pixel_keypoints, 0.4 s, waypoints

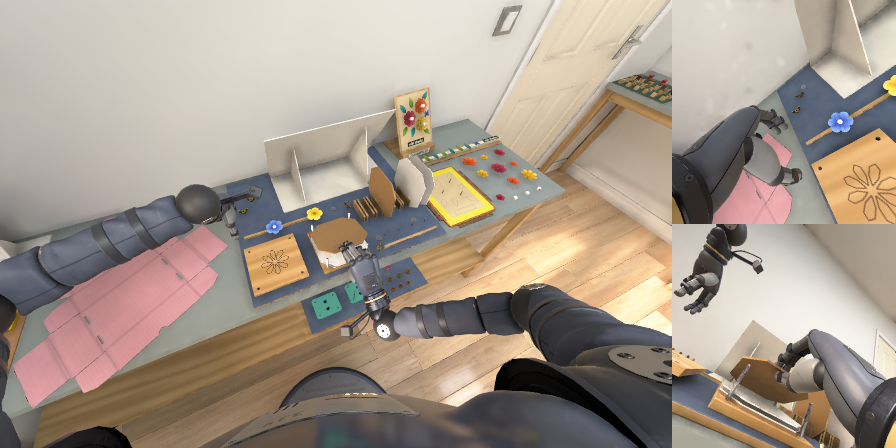R 23 71 683, -41 -55 73, -13 -75 -65, 0, tips 15 40 125, 23 55 125, 7 54 125, -10 43 56, -22 41 51. L -279 -2 670, 0 60 80, 39 74 -55, 66, tips 15 -6 125, 24 -87 125, 7 -88 125, -10 -40 66, -21 -39 60. Base. Head -8 53. Camera 679, 0 -60 -80

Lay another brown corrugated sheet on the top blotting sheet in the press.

R529583500508542504507531496t500497500i500502500m500502500r500499500l501500500 L380452500400518497395480503t500500500i500500501m500500500l500500500 E501500
